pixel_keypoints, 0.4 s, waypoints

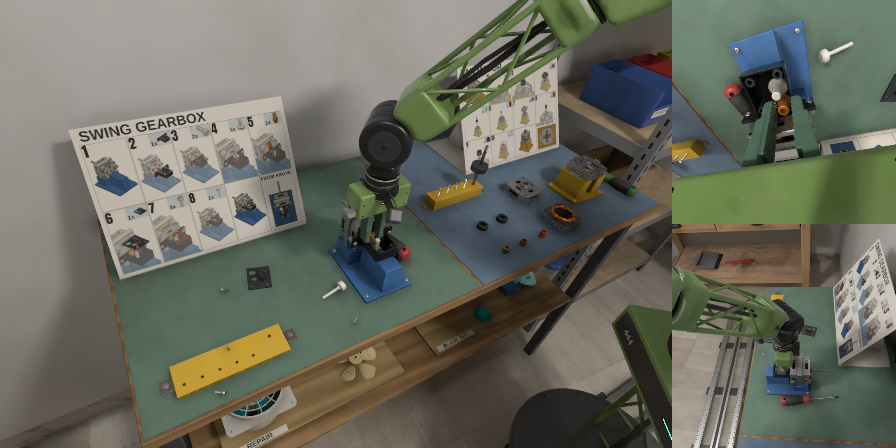R 72 30 842, -7 74 67, -87 28 -40, 20. Base. Camera 680, 8 -74 -67

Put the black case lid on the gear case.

R542406437545481443519487444
